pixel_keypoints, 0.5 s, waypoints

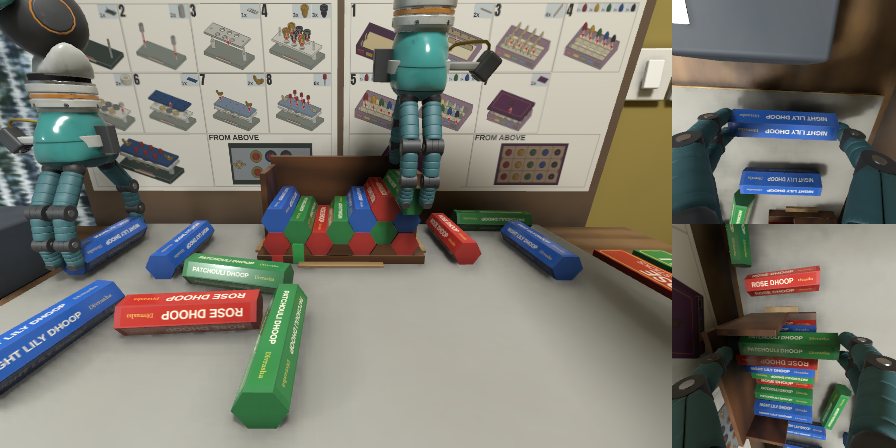R 86 -67 374, 0 86 52, 0 52 -86, 117, tips 0 -66 146, 12 67 147, -12 67 147. L -298 12 385, 0 94 35, 1 -35 94, 110, tips 0 64 146, 12 -63 147, -12 -63 147. Base. Head 0 21. Camera 193, 0 -94 -35

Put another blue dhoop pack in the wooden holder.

R581246498557373518576446539t500499500i500499500m500499500 L295270436341420435286451456t500490502i500510502m500508501 B500500500 E500499
